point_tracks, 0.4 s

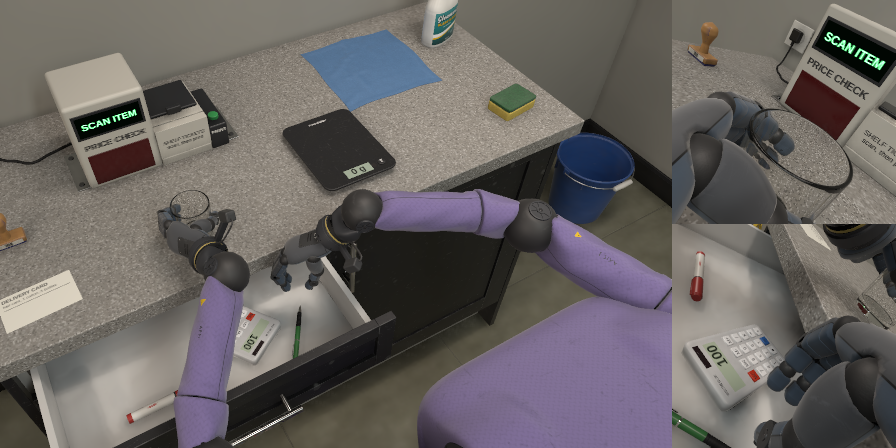R -69 107 1120, -8 73 68, -99 -10 -1, 25, tips 17 20 105, 26 60 107, 7 60 107. L -260 -16 1118, 5 -42 90, 100 5 -3, 55, tips 16 -3 106, 26 -74 107, 7 -74 107. Camera 1790, 1 -67 -75
0: (300.1, 234.6, 1.038)
1: (309.3, 282.5, 1.121)
2: (285.1, 280.0, 1.120)
3: (0.017, 0.020, 0.105)
4: (0.026, 0.060, 0.107)
5: (0.007, 0.060, 0.107)
10: (173.8, 244.2, 1.009)
11: (213.2, 215.3, 1.117)
12: (172.4, 213.2, 1.119)
13: (0.016, -0.003, 0.106)
14: (0.026, -0.074, 0.107)
15: (0.007, -0.074, 0.107)

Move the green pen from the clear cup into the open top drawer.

0: (317.0, 203.4, 0.965)
1: (340.9, 258.8, 1.047)
2: (284.4, 252.9, 1.046)
3: (0.017, -0.008, 0.105)
4: (0.026, 0.091, 0.106)
5: (0.007, 0.089, 0.107)
10: (174.4, 247.2, 1.015)
11: (214.0, 218.3, 1.123)
12: (172.7, 216.1, 1.125)
13: (0.016, -0.001, 0.106)
14: (0.026, -0.076, 0.107)
15: (0.007, -0.076, 0.107)
